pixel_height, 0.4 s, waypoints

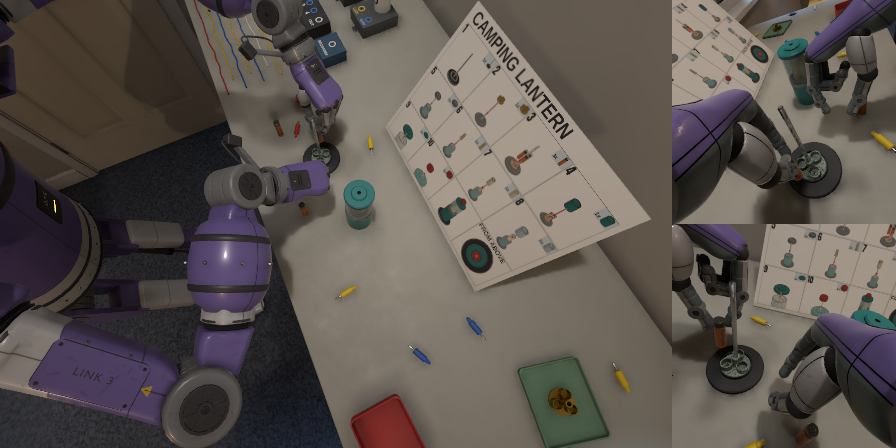R -103 613 308, -9 93 35, 98 2 21, 10, tips 15 29 124, 15 65 125, 7 43 73, -10 40 66. L -85 590 417, -13 98 -16, -78 0 63, 1, tips 15 -35 124, 16 -59 125, 6 -44 65, -10 -41 57. Base. Camera 681, -7 94 32, 100 8 0

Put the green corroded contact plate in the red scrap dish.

R319155057519481504500t500500500i500500500m499501501r500500500 L301103085500500500499t501486496i502513496m500499497r499498498
